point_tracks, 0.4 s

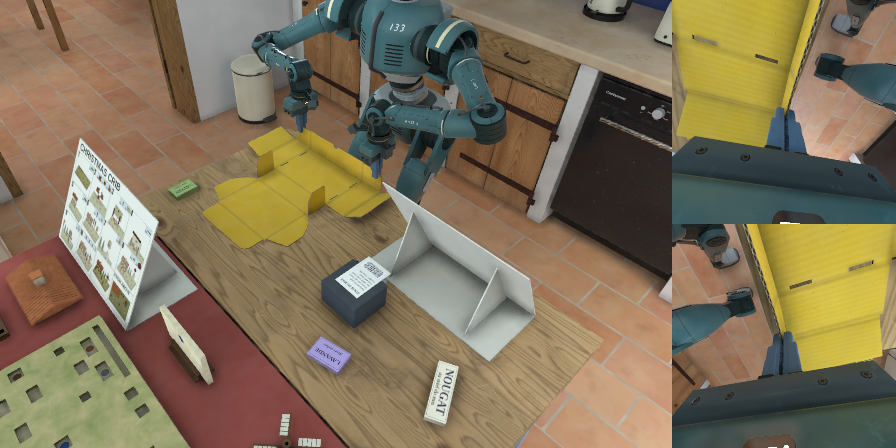R -117 -326 1720, -3 72 69, -75 44 -49, 2. L 123 -154 1542, 1 74 67, 69 -50 53, 2. Base. Camera 1816, 0 -72 -69
0: (299.9, 95.2, 1.636)
1: (303.1, 125.7, 1.725)
2: (298.0, 128.0, 1.714)
10: (377.2, 138.9, 1.461)
11: (377.8, 170.8, 1.548)
12: (373.1, 174.0, 1.536)
base: (0.000, 0.000, 0.000)

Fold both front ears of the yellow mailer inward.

0: (288.9, 100.8, 1.617)
1: (292.5, 131.2, 1.706)
2: (289.2, 134.1, 1.694)
10: (366.9, 146.3, 1.438)
11: (368.3, 178.1, 1.525)
12: (362.5, 180.1, 1.519)
